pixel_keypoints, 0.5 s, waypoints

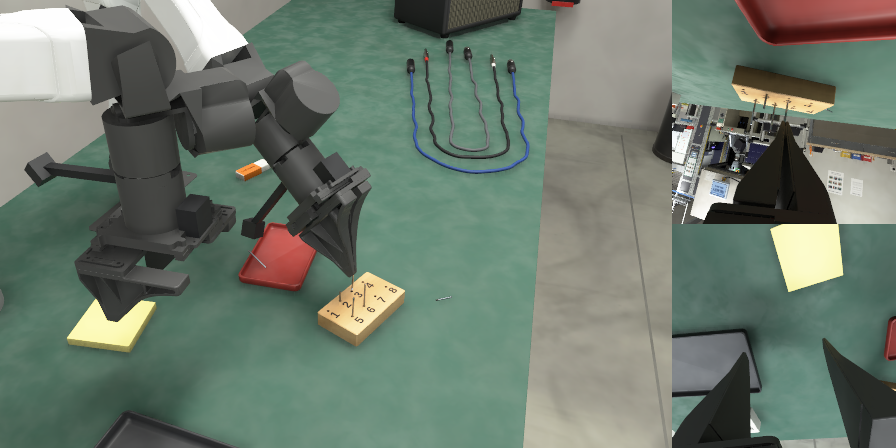R -206 64 623, 0 84 54, 26 -52 81, 75. L 14 53 746, 60 80 -4, 62 -44 65, 1. Camera 523, 1 -82 -57

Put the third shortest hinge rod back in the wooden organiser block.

R273438500271637500320553500 L450452508513563505505573510
